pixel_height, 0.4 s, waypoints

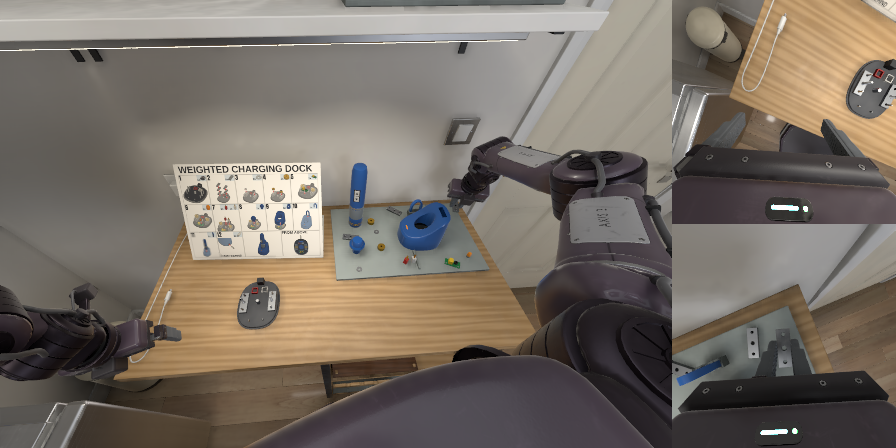R 430 604 632, 8 94 33, 97 0 -24, 19. L -389 537 141, -10 97 22, 92 0 40, 110. Base. Camera 672, 0 75 66, 100 0 0

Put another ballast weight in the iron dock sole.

R451189149500500500481 L142347136500500500500 B501500500
